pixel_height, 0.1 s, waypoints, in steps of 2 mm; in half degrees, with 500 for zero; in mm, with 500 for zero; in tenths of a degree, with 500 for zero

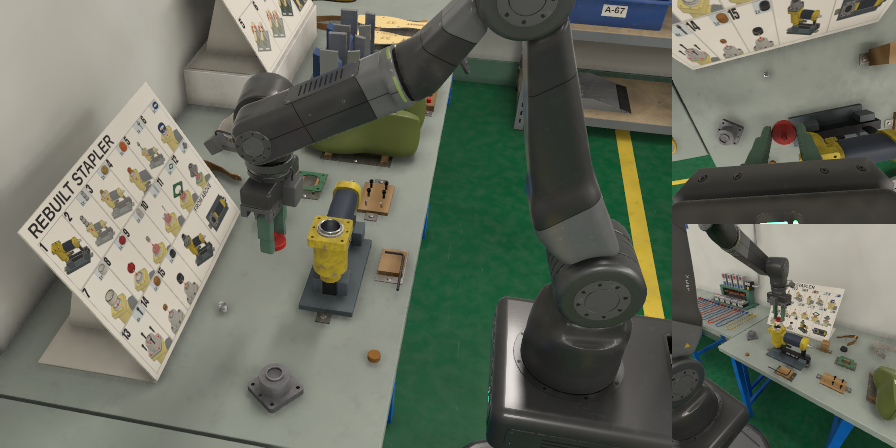R -91 720 872, -1 100 0, 33 0 94, 35. Base. Camera 1673, 0 62 78, 100 -1 0

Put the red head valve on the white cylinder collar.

R291213494500496500498 B500500500
